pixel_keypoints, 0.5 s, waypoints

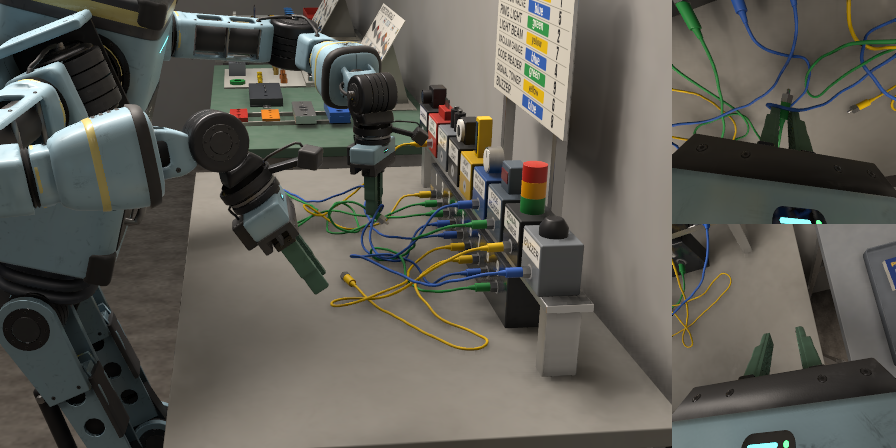R -25 63 1188, 55 77 32, 9 32 -94, 33. L 69 -32 1763, 3 95 32, -38 30 -87, 13. Base. Camera 649, 0 -94 -33

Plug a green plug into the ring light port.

R422462500477564500480588500 L512421487490507503498503495 B500500500
